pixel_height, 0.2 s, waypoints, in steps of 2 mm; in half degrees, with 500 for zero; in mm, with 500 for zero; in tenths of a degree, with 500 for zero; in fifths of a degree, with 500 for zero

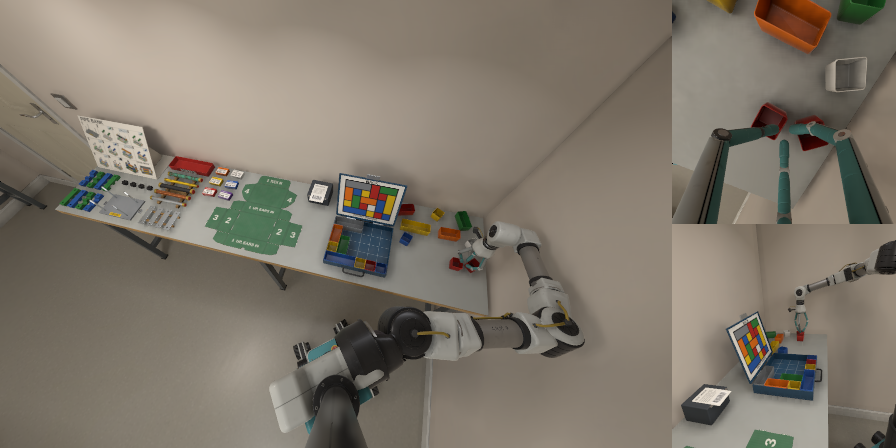R 598 1070 400, 0 100 0, 95 0 -31, 18, tips 0 -15 200, 13 8 199, -13 8 199. Base. Head -25 60. Camera 1987, -1 87 49, 100 1 0

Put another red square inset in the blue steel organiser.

R464261455500499500500t500500500i501501501m500501500 B500500500
